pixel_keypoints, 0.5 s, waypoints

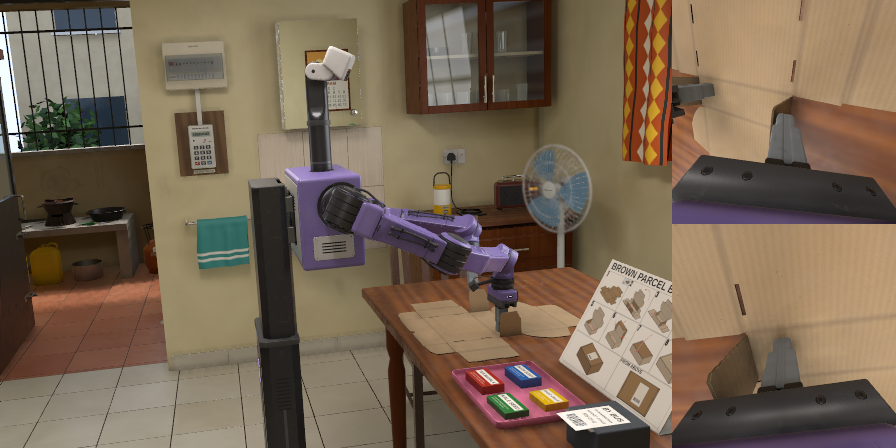R 495 309 2068, 2 98 17, -24 -16 96, 0. L 453 215 2268, 5 96 -26, -7 26 96, 0. Base. Camera 1476, -6 -98 -18

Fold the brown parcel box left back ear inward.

R665599500664658500661655500 L641562470642617481643618480 B500500500
